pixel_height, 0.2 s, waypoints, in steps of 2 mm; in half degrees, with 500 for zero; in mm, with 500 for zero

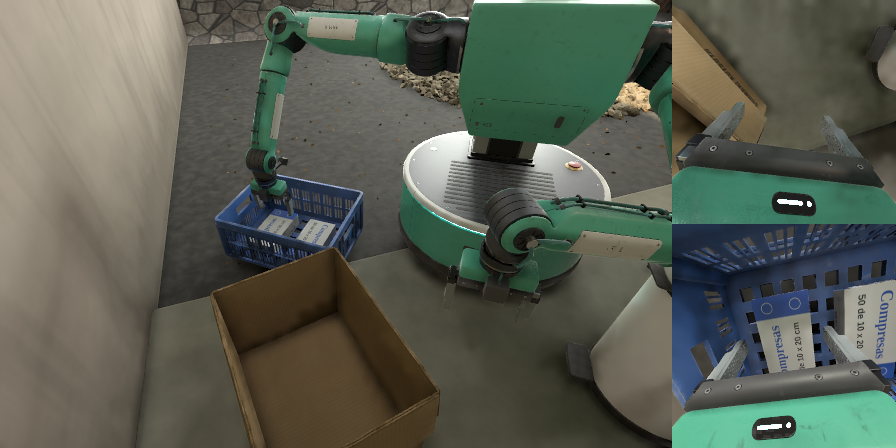R -238 740 972, 5 99 14, 93 0 -38, 110. L 243 535 386, 0 100 0, 94 0 -34, 110. Camera 857, -2 64 77, 100 4 0

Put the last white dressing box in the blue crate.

R272196084500500500500 L482309161500500500500
